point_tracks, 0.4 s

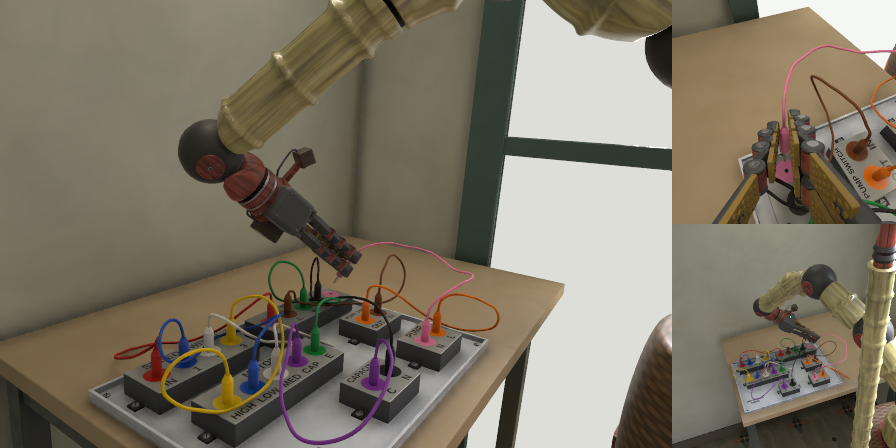R 11 56 789, 62 54 57, 56 21 -80, 9. Camera 316, 6 -97 -22
0: (291.8, 217.0, 0.720)
1: (336.6, 255.2, 0.800)
2: (347.0, 260.0, 0.777)

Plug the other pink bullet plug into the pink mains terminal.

0: (288.1, 232.6, 0.721)
1: (334.9, 270.0, 0.798)
2: (341.8, 273.6, 0.781)
